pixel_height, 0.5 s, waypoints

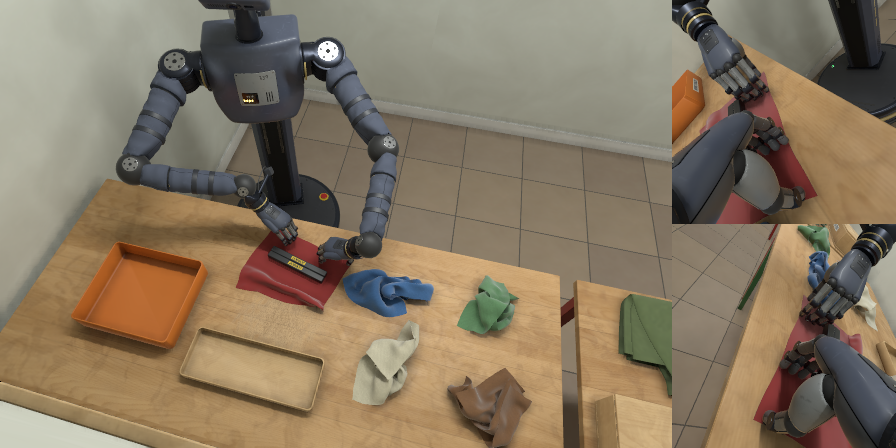R -190 1204 733, 0 100 0, 87 0 -49, 58, tips 15 10 124, 21 83 125, 4 83 125, -13 84 122, -27 86 109. L -7 1204 632, 0 100 0, 88 0 -48, 58, tips 15 -10 124, 21 -83 125, 4 -83 125, -13 -84 122, -28 -85 109. Base. Camera 1219, -1 85 53, 100 1 0

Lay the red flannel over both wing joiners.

R283231012500500500489t500505500i500493500m500493500r500493500l500492500 L336257013500500499488t500494500i500506500m500506500r500507500l500508500
